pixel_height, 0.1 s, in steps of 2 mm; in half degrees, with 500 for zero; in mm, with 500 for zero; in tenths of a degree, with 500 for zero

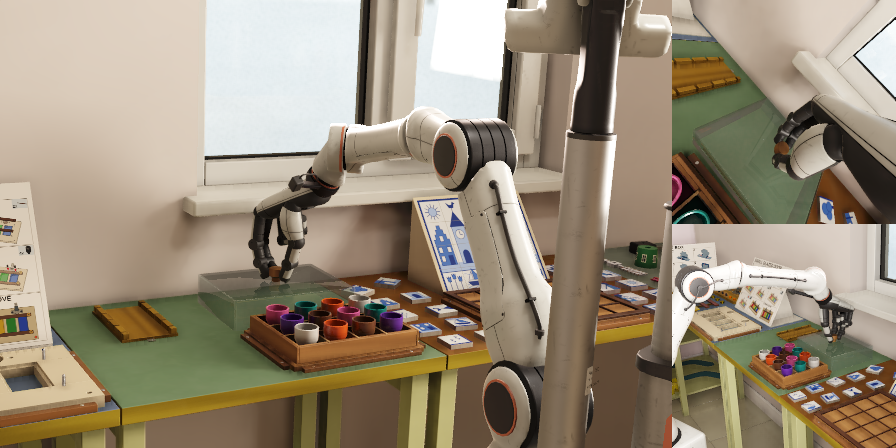R -89 522 1892, -2 100 3, -75 -4 66, 17, tips 21 48 176, 34 86 178, 9 86 178, -14 58 81, -31 58 74. Base. Camera 1382, 1 22 98, 100 -4 0

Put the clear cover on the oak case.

R277259440500500500485t504533487i497484494m499485493r500502498l500501498 B500500500
